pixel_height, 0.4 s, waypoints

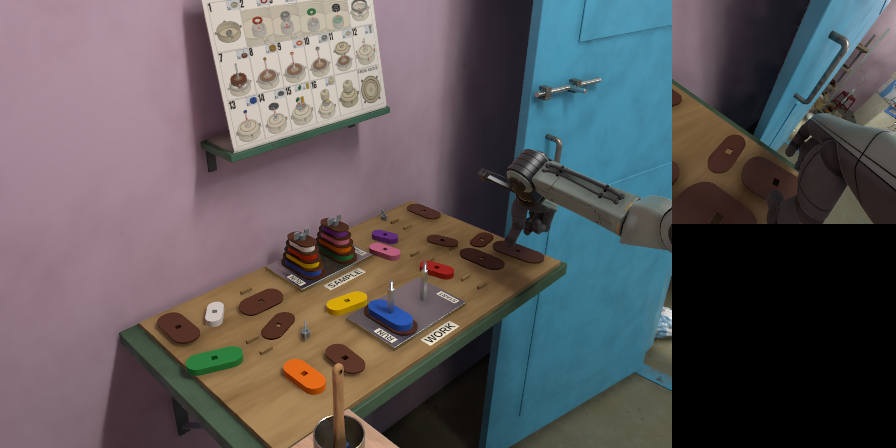R 423 718 1295, -12 99 10, 67 1 74, 38, tips 20 17 139, 20 96 141, 8 52 89, -14 48 80. Base. Camera 777, -1 46 89, 100 2 0

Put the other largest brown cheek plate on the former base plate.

R518248029501500499501t500500500i500500500m500500500r500500500
